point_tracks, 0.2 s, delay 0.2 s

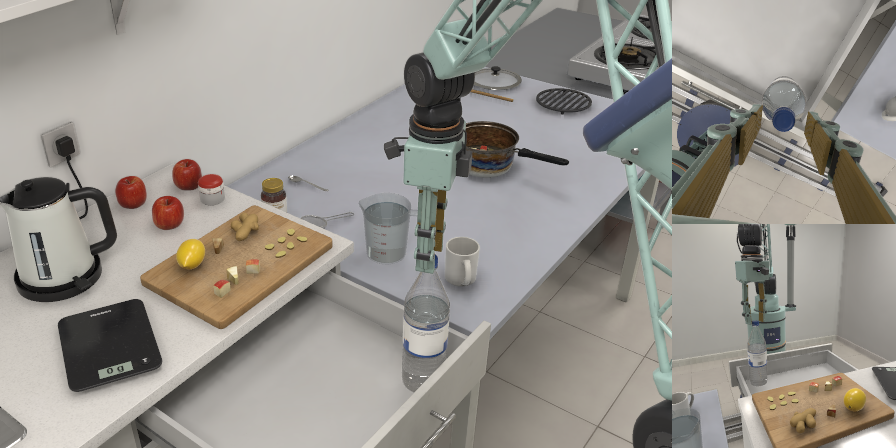R 172 46 1416, 2 83 55, 32 -53 79, 60. Camera 1928, -2 -83 -55
0: (431.8, 192.3, 1.350)
1: (423.9, 260.8, 1.385)
2: (433.6, 236.5, 1.447)

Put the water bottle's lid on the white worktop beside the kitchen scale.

0: (432.1, 194.2, 1.350)
1: (424.1, 262.5, 1.386)
2: (433.8, 238.1, 1.448)
